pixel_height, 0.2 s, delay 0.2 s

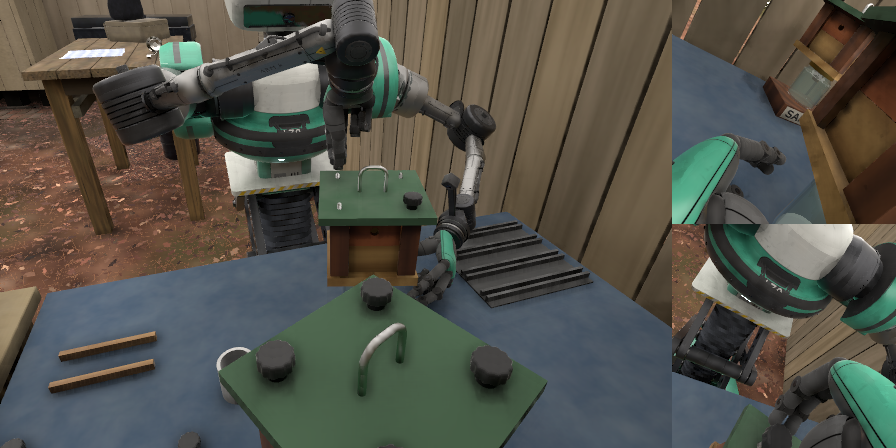R 4 241 615, 1 100 0, -4 0 100, 19, tips 14 29 124, 23 63 125, 6 63 125, -10 43 56, -22 42 51. L 117 456 578, -91 30 -29, -31 0 95, 96, tips 15 12 123, 24 -106 124, 6 -106 125, -10 -40 66, -21 -39 60. Base. Camera 513, 0 51 86, 100 0 0

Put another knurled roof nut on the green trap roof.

R337155272500500500485t501511497i499493498m500496498r500500500l501499501 L392278056t500500500i500500500m500500500r500500500l500500500 B500500500
